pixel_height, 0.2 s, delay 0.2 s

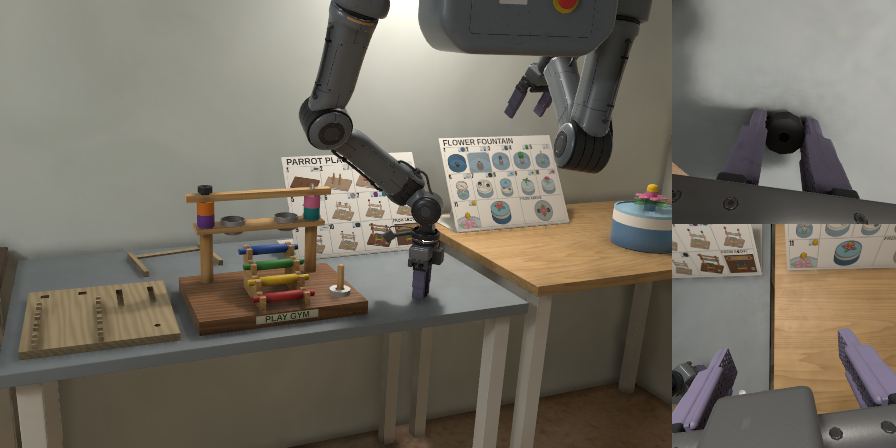R 490 180 1729, -26 87 43, 86 0 52, 94. L 225 600 1525, -1 100 1, 40 -1 92, 32. Base. Camera 615, 1 28 96, 100 -3 0

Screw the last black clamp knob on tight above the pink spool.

R524110435 L419285028500499500468
